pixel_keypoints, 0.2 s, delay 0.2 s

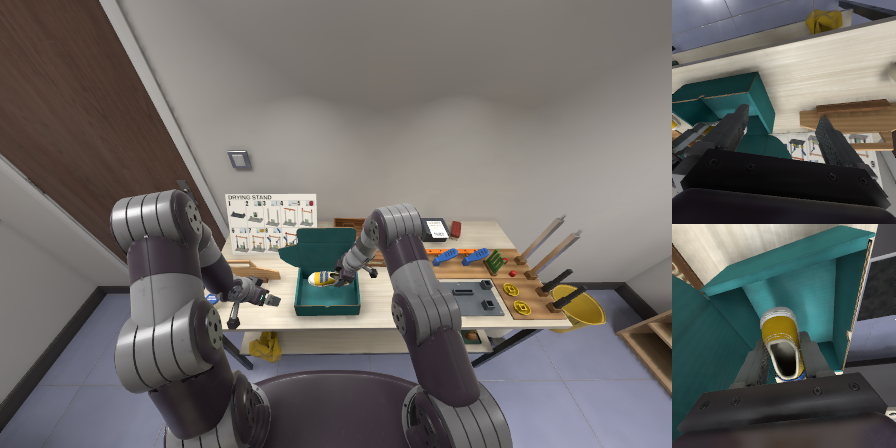R 9 213 880, -35 57 74, -9 77 -64, 44. L -244 244 756, 14 42 90, -93 -25 27, 94. Base. Camera 897, 0 -71 -71

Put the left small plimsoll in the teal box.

R508567556498576545497594559 L410598500 B500500500
